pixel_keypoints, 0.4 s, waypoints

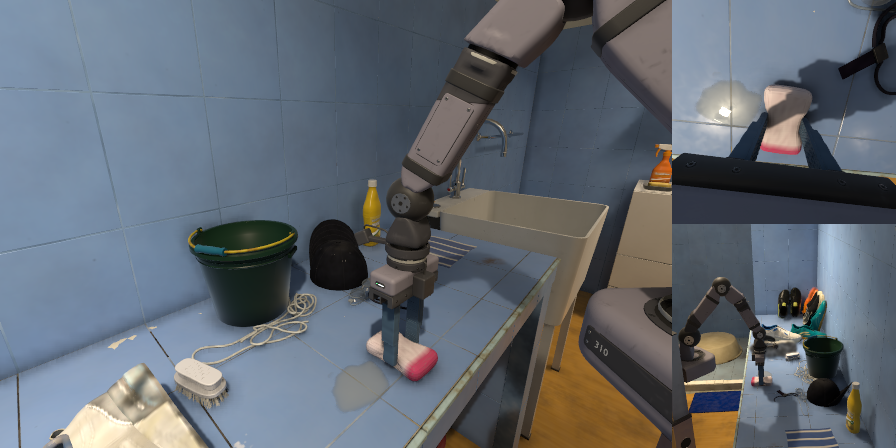R 117 221 565, 2 95 31, 73 -22 64, 53. Camera 409, -2 -95 -30

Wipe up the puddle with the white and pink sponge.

R567597502552699505575673499
